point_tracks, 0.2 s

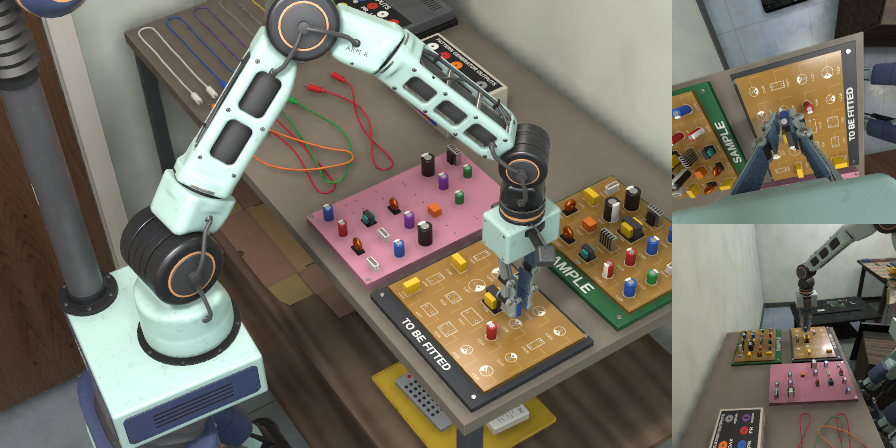R 272 114 1686, 7 73 68, -85 40 -34, 17. Camera 1312, -7 -73 -68
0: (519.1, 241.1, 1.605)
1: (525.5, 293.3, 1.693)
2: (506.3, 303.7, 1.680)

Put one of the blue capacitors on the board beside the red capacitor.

0: (518.7, 247.3, 1.613)
1: (523.7, 299.5, 1.700)
2: (507.6, 308.3, 1.689)
